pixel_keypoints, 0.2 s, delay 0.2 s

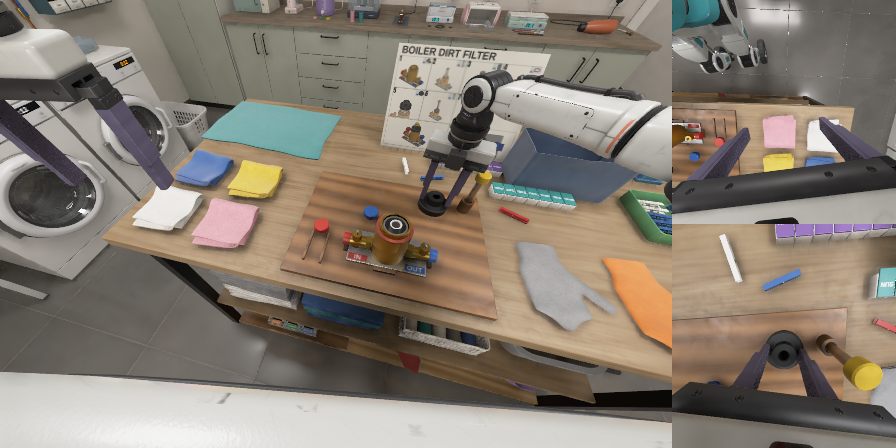R 263 -71 612, 0 62 79, 90 35 -27, 53. L -320 -69 340, 0 61 79, -100 -5 4, 128. Camera 487, 0 -61 -79

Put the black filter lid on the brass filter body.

R617399495589453490609461501 L198297500234425500331431500
